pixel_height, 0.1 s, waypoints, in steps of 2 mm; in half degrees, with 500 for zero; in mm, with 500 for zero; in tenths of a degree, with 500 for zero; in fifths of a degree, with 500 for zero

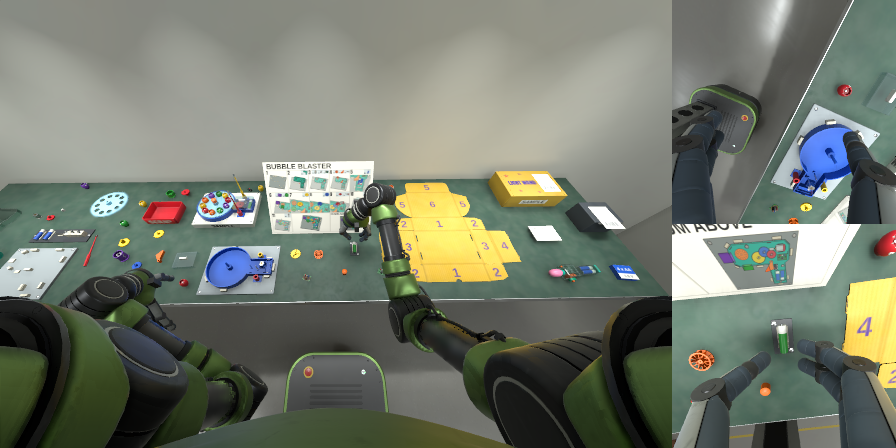R 74 728 459, 5 100 0, 100 -5 2, 28, tips 0 -23 146, 12 22 147, -12 22 146. L -480 652 192, 0 100 1, -34 -1 94, 126, tips 0 75 145, 12 -74 147, -12 -74 147. Base. Head 0 54. Camera 1565, 0 81 58, 100 0 0

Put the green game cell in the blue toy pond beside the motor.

R354243395500500500501t500500500i500500500m500500500 L167300457500500500500 B500500500 E499499
